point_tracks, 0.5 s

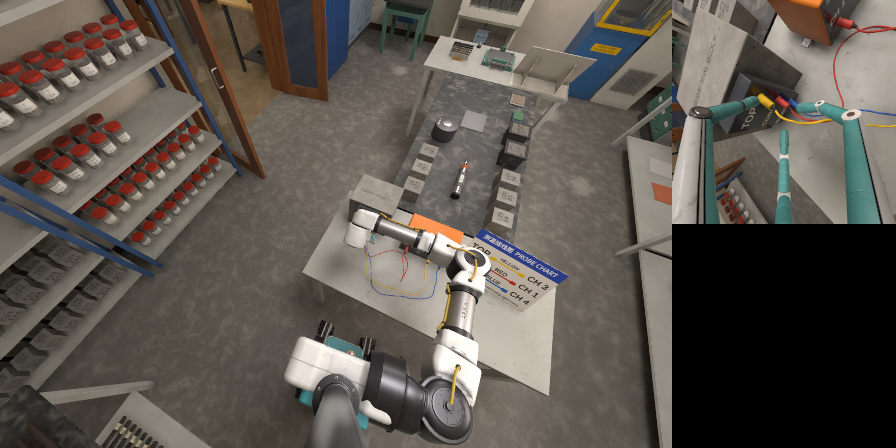R 148 27 1141, 27 -6 96, -37 92 15, 59, tips 0 -49 202, 25 14 200, -25 15 200. Base. Camera 1195, 0 -49 -87
0: (362.7, 231.0, 1.026)
1: (370.0, 221.0, 1.135)
2: (363.4, 236.4, 1.148)
3: (0.000, -0.049, 0.202)
4: (0.025, 0.014, 0.200)
5: (-0.025, 0.015, 0.200)
base: (0.000, 0.000, 0.000)

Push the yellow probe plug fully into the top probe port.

0: (355.4, 239.0, 0.915)
1: (363.8, 228.4, 1.025)
2: (357.7, 242.8, 1.036)
3: (0.000, -0.030, 0.199)
4: (0.026, 0.014, 0.200)
